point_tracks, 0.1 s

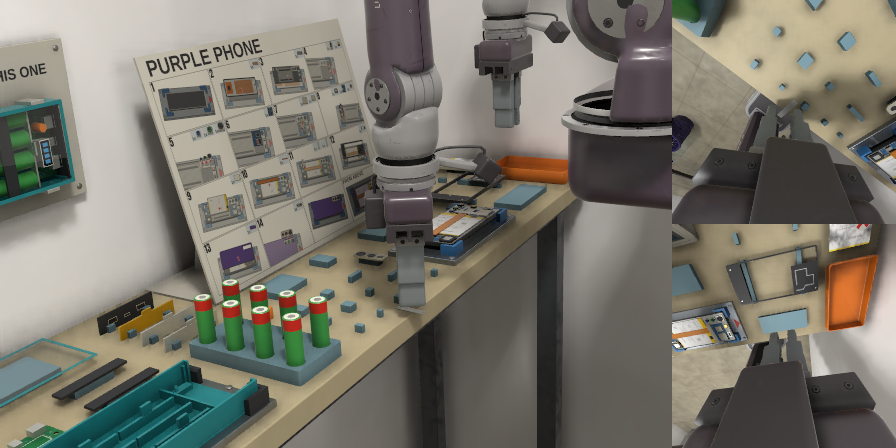R 265 -163 1301, 8 95 31, 55 -30 78, 12. L 84 73 941, 7 94 33, 5 -33 94, 23. Base. Camera 394, -7 -95 -31
0: (505.0, 38.3, 1.265)
1: (502.3, 119.3, 1.289)
2: (510.3, 115.2, 1.314)
10: (405.9, 185.3, 0.901)
11: (409.8, 280.5, 0.961)
12: (411.1, 296.1, 0.920)
base: (0.000, 0.000, 0.000)

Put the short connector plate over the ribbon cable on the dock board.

0: (504.8, 38.4, 1.265)
1: (502.1, 119.4, 1.289)
2: (510.2, 115.3, 1.314)
10: (410.4, 186.0, 0.900)
11: (417.7, 281.7, 0.958)
12: (413.0, 297.2, 0.918)
